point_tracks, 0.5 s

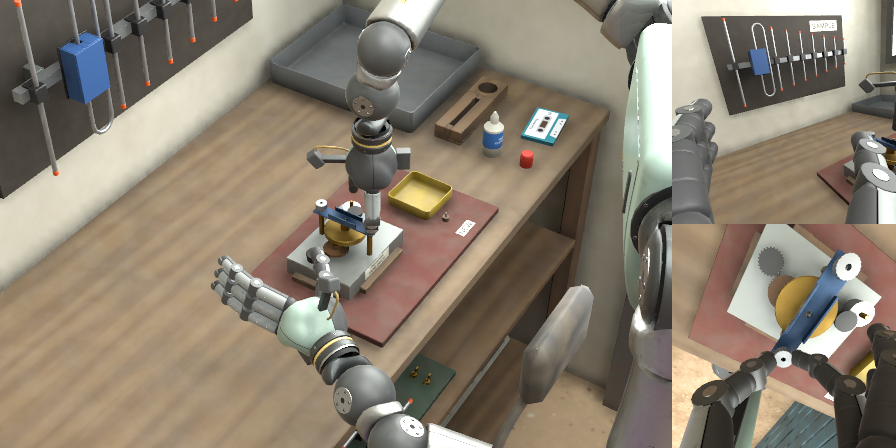R 54 -8 1740, 1 76 65, -3 -65 76, 11, tips 0 -16 145, 23 82 143, 0 13 147, -23 88 140. L -85 58 1502, -51 -66 55, 81 -17 55, 126, tips 0 76 145, 23 -74 147, 0 -74 147, -23 -74 147. Base. Camera 1249, -1 -76 -65
0: (370.5, 156.3, 1.662)
1: (370.2, 224.4, 1.728)
2: (369.1, 211.5, 1.752)
3: (0.000, -0.016, 0.145)
4: (0.023, 0.082, 0.143)
5: (0.000, 0.013, 0.147)
6: (-0.023, 0.088, 0.140)
10: (317.0, 329.9, 1.436)
11: (316.7, 256.1, 1.543)
12: (224.5, 277.1, 1.461)
13: (0.000, 0.076, 0.145)
14: (0.023, -0.074, 0.147)
15: (0.000, -0.074, 0.147)
16: (-0.023, -0.074, 0.147)
base: (0.000, 0.000, 0.000)

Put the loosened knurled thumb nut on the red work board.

0: (370.5, 153.5, 1.658)
1: (372.6, 219.1, 1.729)
2: (366.6, 211.6, 1.743)
3: (0.000, -0.003, 0.140)
4: (0.023, 0.078, 0.145)
5: (0.000, -0.007, 0.137)
6: (-0.023, 0.087, 0.141)
10: (316.7, 329.8, 1.436)
11: (316.4, 256.1, 1.543)
12: (224.2, 277.0, 1.462)
